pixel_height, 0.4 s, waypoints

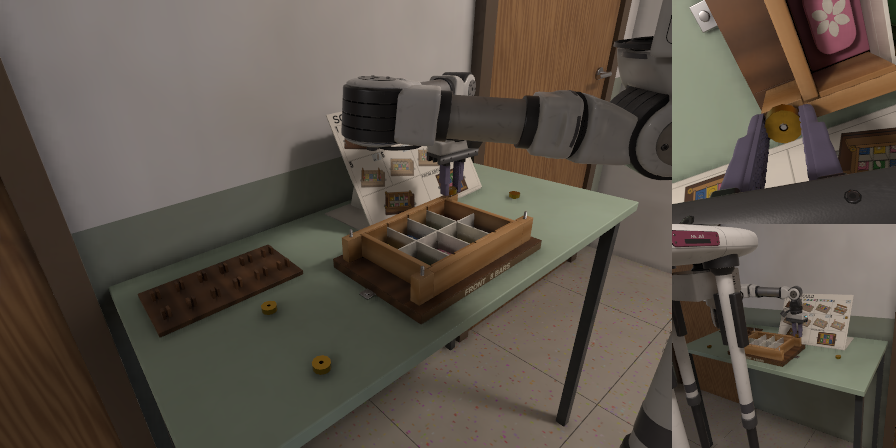R 244 357 892, 0 100 0, -88 0 -47, 25. Base. Camera 445, -3 44 90, 100 7 0

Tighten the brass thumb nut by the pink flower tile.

R450188087500587500515 B500500500
